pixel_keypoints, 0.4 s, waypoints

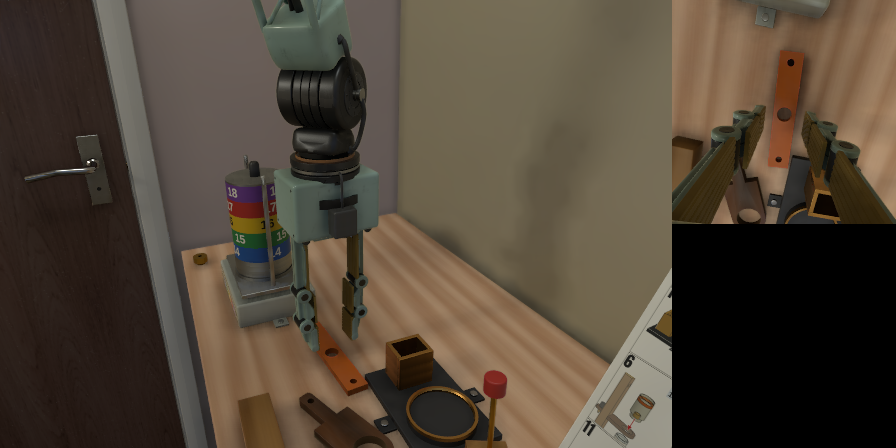R -8 152 710, 3 92 39, 91 -18 37, 50. Camera 1273, -3 -92 -39

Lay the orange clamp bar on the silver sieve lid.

R491574520472688517516667519
